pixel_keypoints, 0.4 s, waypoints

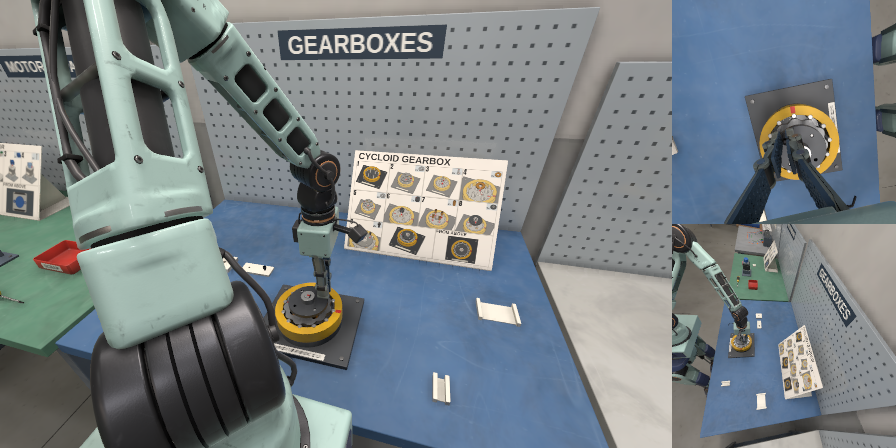R -26 140 677, 3 84 54, -19 54 -82, 9. Base. Camera 584, -3 -84 -54

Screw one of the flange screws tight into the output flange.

R483525509480582511493598505 B500500500
